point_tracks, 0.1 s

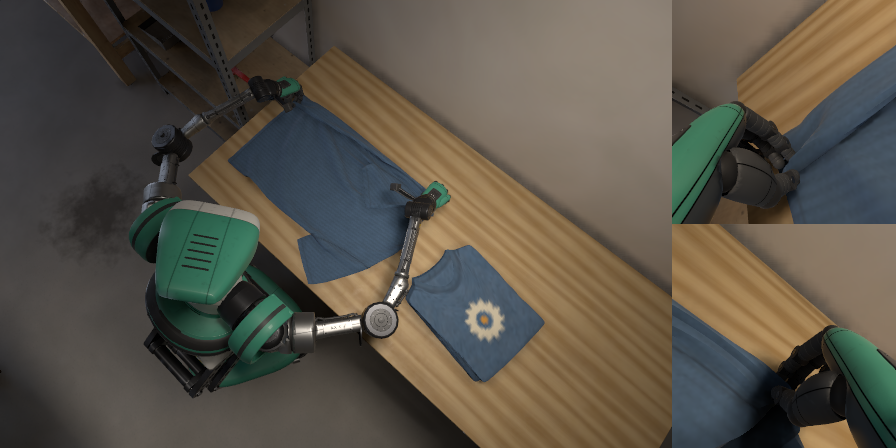R 317 -87 1348, 11 19 97, 66 -74 7, 0, tips 16 44 122, 20 59 126, 3 58 126, -12 51 121, -28 53 109. L -149 -444 1458, 6 25 97, -66 73 -14, 8, tips 15 -36 124, 21 -59 126, 4 -59 125, -13 -60 121, -28 -62 109. Base. Camera 2077, 0 -31 -95
0: (433.3, 187.2, 1.231)
1: (426.8, 199.4, 1.347)
2: (430.6, 195.0, 1.349)
3: (0.016, 0.044, 0.122)
4: (0.020, 0.059, 0.126)
5: (0.003, 0.058, 0.126)
6: (-0.012, 0.051, 0.121)
7: (-0.028, 0.053, 0.109)
10: (288.5, 82.3, 1.342)
11: (291.7, 104.3, 1.456)
12: (296.9, 99.0, 1.460)
13: (0.015, -0.036, 0.124)
14: (0.021, -0.059, 0.126)
15: (0.004, -0.059, 0.125)
16: (-0.013, -0.060, 0.121)
17: (-0.028, -0.062, 0.109)
base: (0.000, 0.000, 0.000)

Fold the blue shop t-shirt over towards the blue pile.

0: (433.3, 187.2, 1.231)
1: (426.7, 199.5, 1.347)
2: (430.7, 195.0, 1.349)
3: (0.021, 0.081, 0.099)
4: (0.019, 0.033, 0.113)
5: (0.005, 0.044, 0.119)
10: (288.3, 82.6, 1.342)
11: (290.4, 105.6, 1.455)
12: (297.8, 98.2, 1.461)
13: (0.015, -0.029, 0.125)
14: (0.021, -0.063, 0.126)
15: (0.004, -0.063, 0.126)
16: (-0.013, -0.062, 0.121)
17: (-0.028, -0.066, 0.109)
